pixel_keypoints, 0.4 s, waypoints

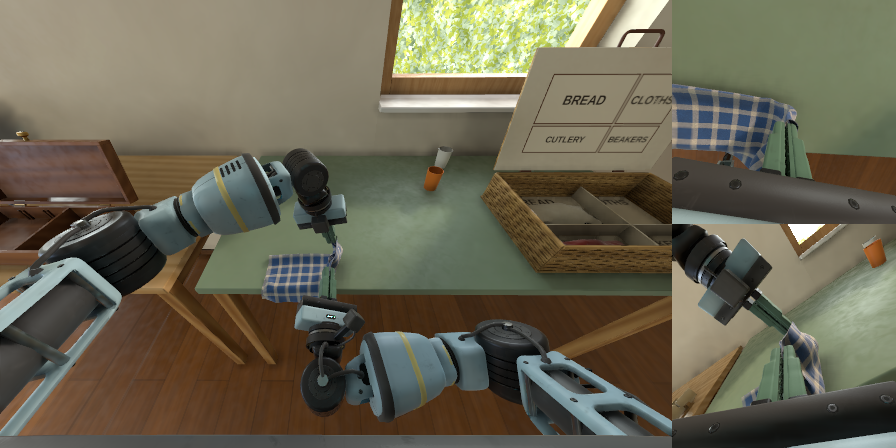R -17 112 503, 1 -70 71, 93 27 25, 2. L -13 35 573, 22 63 74, 98 -14 -16, 2. Base. Head 0 45. Camera 530, 0 -71 -70

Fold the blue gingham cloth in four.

R488655500485571498496575502 L480470501496518501490520499 B500545498 E501500
